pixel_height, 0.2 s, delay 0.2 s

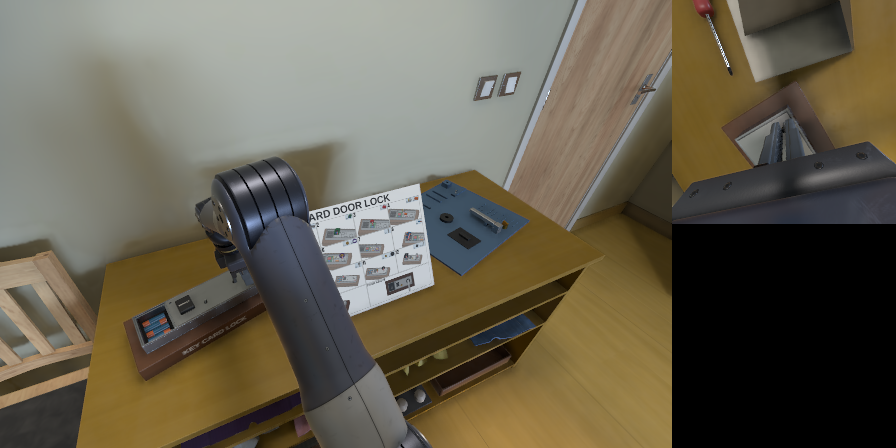R -229 635 548, 12 99 4, 39 -1 -92, 8. Base. Camera 734, 0 64 77, 100 0 0

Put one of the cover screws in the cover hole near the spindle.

R247279098500500501497 B500500500
